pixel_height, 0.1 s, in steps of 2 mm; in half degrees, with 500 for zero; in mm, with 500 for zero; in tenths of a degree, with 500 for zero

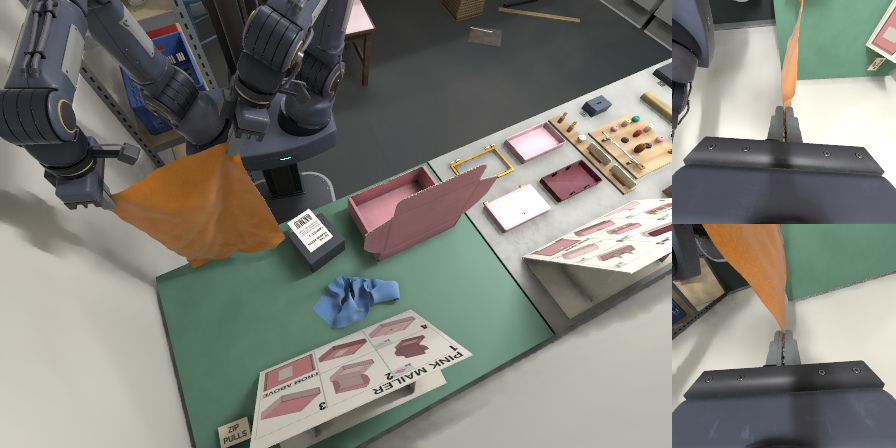R -447 543 329, -20 98 1, 22 5 -97, 2. L -215 514 428, -50 84 -19, 29 -4 -96, 2. Base. Camera 1754, -3 89 45, 100 3 0

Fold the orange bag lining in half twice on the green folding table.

R100188607506496505502 L229138613511495507503 B500500500
